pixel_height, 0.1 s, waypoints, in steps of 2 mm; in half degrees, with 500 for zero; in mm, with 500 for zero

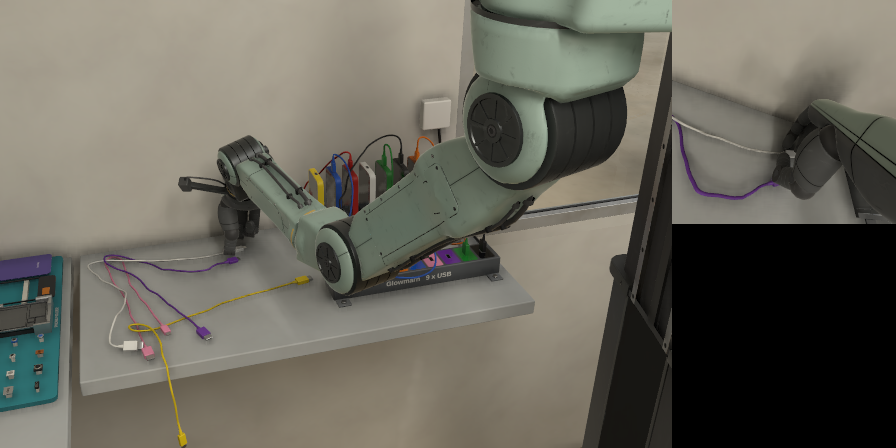R -211 756 1311, -12 99 -8, -2 8 100, 1, tips 22 41 128, 24 72 130, 8 52 89, -14 49 80. Camera 1612, 0 47 88, 100 1 0

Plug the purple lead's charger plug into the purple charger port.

R229254422499501500501t500499501i500501500m500500501r500500501
